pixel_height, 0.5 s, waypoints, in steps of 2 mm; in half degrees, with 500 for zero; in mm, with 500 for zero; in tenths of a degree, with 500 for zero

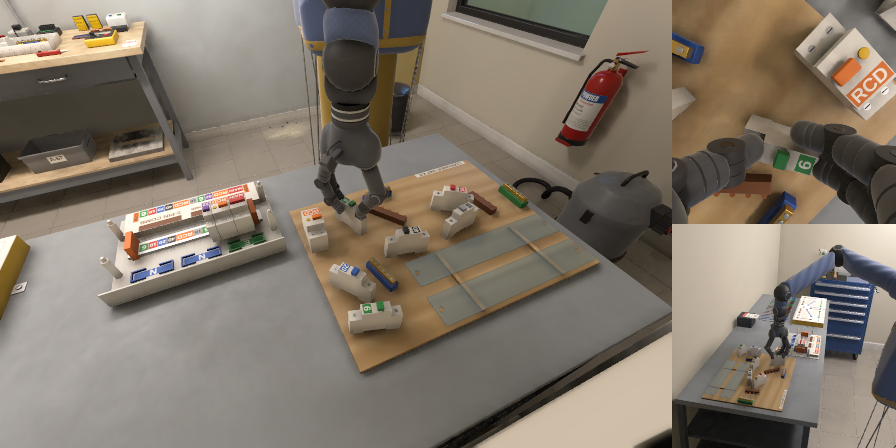R 15 402 449, 0 100 0, -84 0 55, 28, tips 0 -27 176, 15 14 174, -15 33 178. Base. Camera 1337, -2 71 70, 100 3 0

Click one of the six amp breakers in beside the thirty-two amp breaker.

R349185490500500500489t500506498i500505502m500485497 B500500500
